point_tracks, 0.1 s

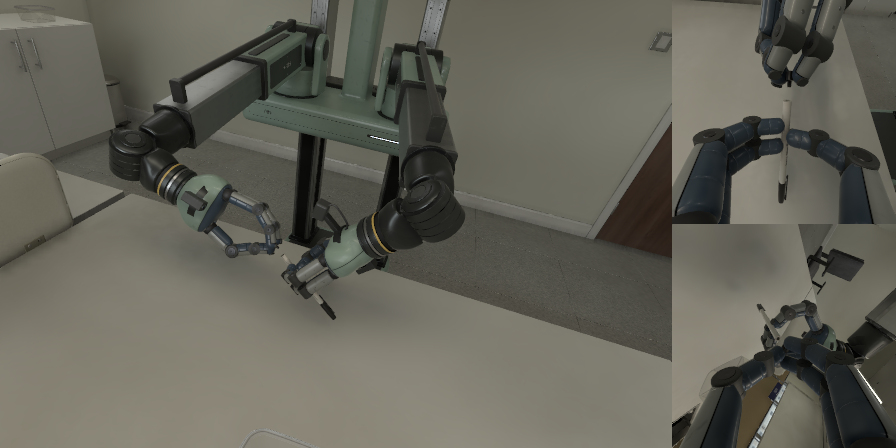R -104 28 553, 84 54 3, 54 -84 -5, 0, tips 0 -8 145, 12 8 147, -12 3 145. L -66 78 572, -76 38 53, 31 -51 80, 2, tips 0 11 130, 12 -8 131, -12 -8 131. Camera 502, 13 -82 -56
0: (201.2, 199.0, 0.549)
1: (264.0, 246.9, 0.553)
2: (271.0, 236.1, 0.552)
3: (0.000, -0.008, 0.145)
4: (0.012, 0.008, 0.147)
5: (-0.012, 0.003, 0.145)
10: (352.7, 245.3, 0.509)
11: (296.5, 267.7, 0.581)
12: (291.0, 276.0, 0.564)
13: (0.000, 0.011, 0.130)
14: (0.012, -0.008, 0.131)
15: (-0.012, -0.008, 0.131)

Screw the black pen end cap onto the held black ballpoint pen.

0: (201.8, 200.6, 0.550)
1: (264.6, 248.6, 0.554)
2: (271.5, 237.7, 0.553)
3: (0.000, -0.003, 0.143)
4: (0.012, 0.003, 0.145)
5: (-0.012, 0.002, 0.145)
10: (352.7, 245.3, 0.509)
11: (296.3, 267.9, 0.581)
12: (291.2, 275.7, 0.564)
13: (0.000, -0.003, 0.119)
14: (0.012, 0.003, 0.125)
15: (-0.012, 0.003, 0.124)
